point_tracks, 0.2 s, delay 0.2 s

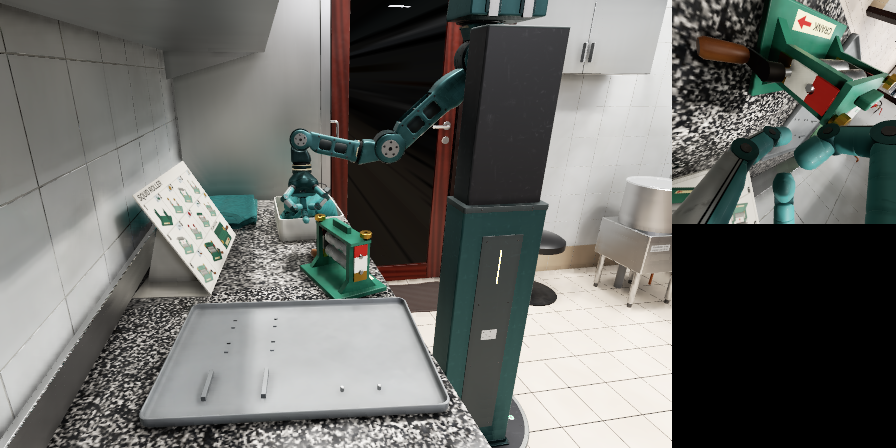R -86 -16 1190, 12 88 -47, 13 -48 -87, 10, tips 0 0 153, 17 10 113, -17 10 112. Base. Camera 1358, 1 -94 -33
0: (301.7, 182.8, 1.246)
1: (304.8, 219.9, 1.203)
2: (305.5, 214.8, 1.177)
3: (0.000, 0.000, 0.153)
4: (0.017, 0.010, 0.113)
5: (-0.017, 0.010, 0.112)
base: (0.000, 0.000, 0.000)

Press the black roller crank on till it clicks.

0: (303.3, 198.8, 1.266)
1: (312.6, 236.3, 1.240)
2: (315.6, 232.4, 1.214)
5: (-0.017, 0.010, 0.113)
